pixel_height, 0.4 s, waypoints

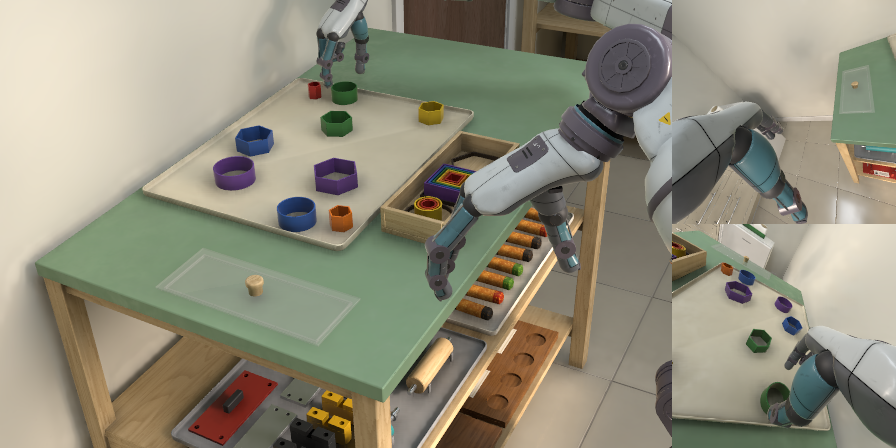R -31 770 1767, 0 100 -1, -74 -1 -68, 45, tips 21 13 153, 21 103 155, 9 54 92. L 147 586 799, 0 100 0, 99 0 13, 119, tips 22 14 152, 30 -130 154, 6 -130 154. Base. Camera 843, -3 54 84, 100 6 0

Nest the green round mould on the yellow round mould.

R341071070501500500501t500500500i500500500m500500500 L504266257500500500500 B500500500
